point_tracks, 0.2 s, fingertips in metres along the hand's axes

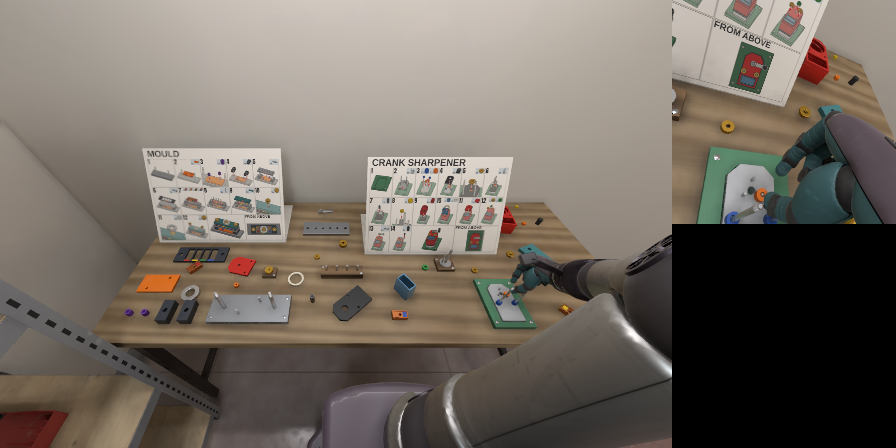R 463 155 645, -11 67 74, 40 -65 65, 8, tips 15 30 125, 16 63 126, 6 43 74, -10 41 66, -21 39 59. Base. Head 0 45. Camera 1418, 0 -71 -71
0: (549.1, 256.9, 0.557)
1: (515.0, 287.7, 0.636)
2: (514.3, 279.0, 0.654)
3 thumb: (0.015, 0.030, 0.125)
4 index: (0.016, 0.063, 0.126)
5 middle: (0.006, 0.043, 0.074)
6 ring: (-0.010, 0.041, 0.066)
7 little: (-0.021, 0.039, 0.059)
base: (0.000, 0.000, 0.000)
head: (0.001, 0.782)

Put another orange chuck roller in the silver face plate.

0: (563.9, 239.9, 0.530)
1: (526.5, 274.3, 0.610)
2: (525.9, 265.7, 0.628)
3 thumb: (0.015, 0.031, 0.125)
4 index: (0.015, 0.063, 0.126)
6 ring: (-0.010, 0.040, 0.066)
